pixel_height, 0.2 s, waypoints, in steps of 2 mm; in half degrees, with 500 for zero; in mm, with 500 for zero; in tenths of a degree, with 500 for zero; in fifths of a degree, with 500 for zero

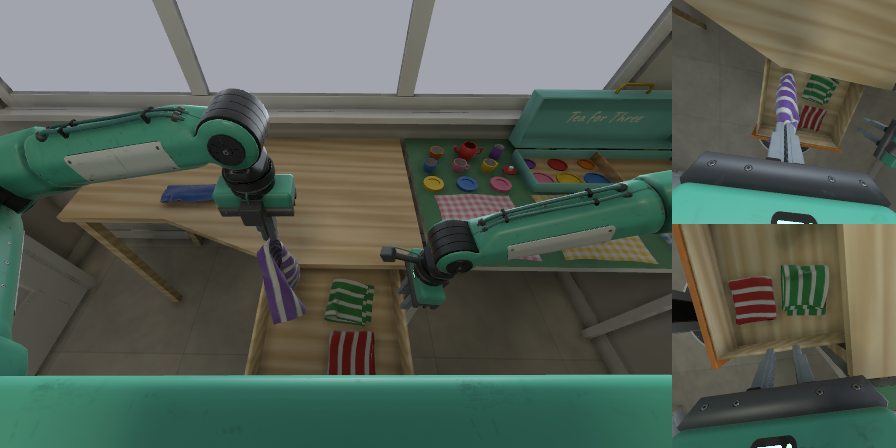R 156 585 242, -20 98 -3, 0 3 100, 25. L -120 391 284, 0 100 0, 100 0 0, 2. Base. Head 0 52. Camera 1395, 0 79 61, 100 0 0

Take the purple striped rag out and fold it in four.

R404296405 L268219512500500500500
